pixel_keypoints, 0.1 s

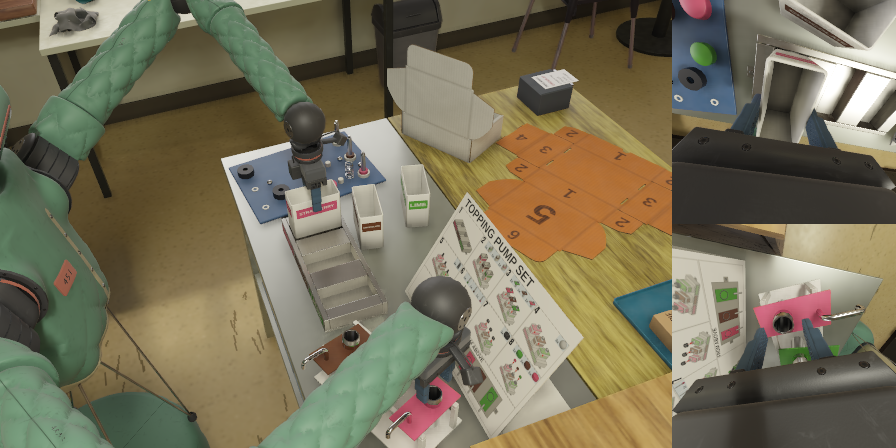R 167 273 1074, 6 73 68, -74 49 -46, 49. L -55 -61 1477, 6 73 68, 33 63 -71, 57. Camera 1082, -6 -73 -68

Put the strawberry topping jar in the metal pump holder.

R600674500610719500583756500 L472404507481479508472452505
